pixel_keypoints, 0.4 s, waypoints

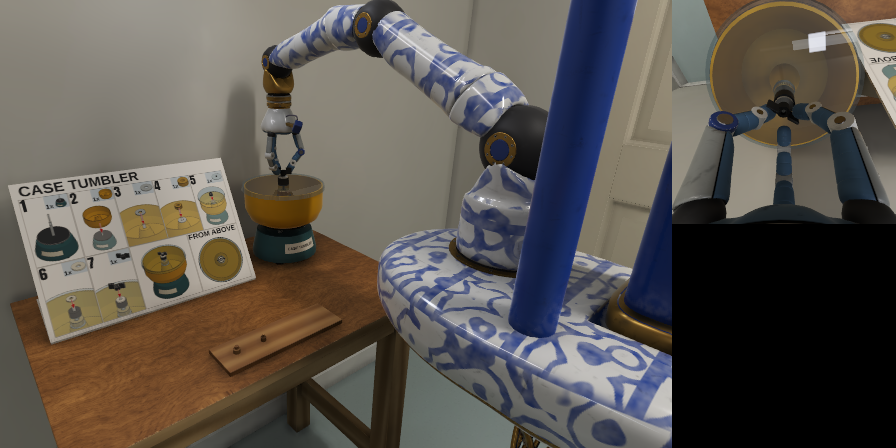R -139 -144 1118, -1 93 37, -100 1 -7, 23, tips 0 -19 146, 17 10 147, -17 10 147. Base. Camera 510, 3 -93 -36

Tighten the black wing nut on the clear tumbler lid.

R447344500453418482443411518t500499501i499500501m500500500 B500500500
